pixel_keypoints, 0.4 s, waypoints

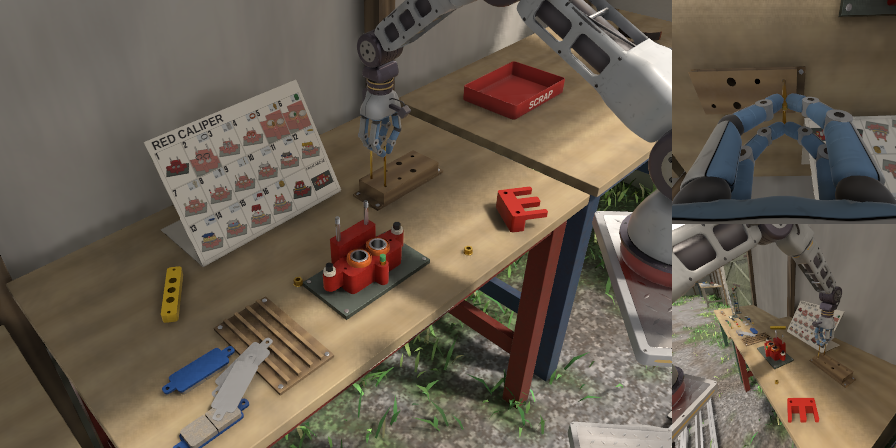R 106 -185 1517, 4 79 61, -75 43 -50, 1, tips 18 -7 147, 18 10 146, -18 6 146, -18 -5 146. Base. Camera 1752, -5 -79 -61

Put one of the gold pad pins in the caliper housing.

R544292442546363444542367445t500508497i500489495m500491496r500510495 B500500500
